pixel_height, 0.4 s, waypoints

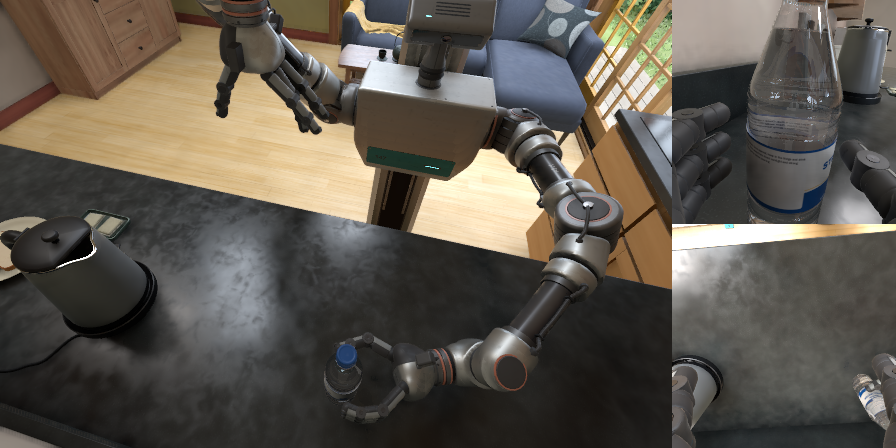R -115 309 488, 0 100 0, 97 0 -25, 126, tips 0 -76 145, 23 102 129, 0 74 147, -23 102 129. L 40 588 142, -99 0 -12, -12 0 99, 81, tips 0 51 145, 23 -47 147, 0 -47 147, -23 -47 147. Camera 677, 3 77 63, 100 -4 0

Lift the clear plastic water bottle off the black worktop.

R261115369t500504500i500500500m500496500r500500500 L346377089500498500493t500499500i500504500m500504500r500504500
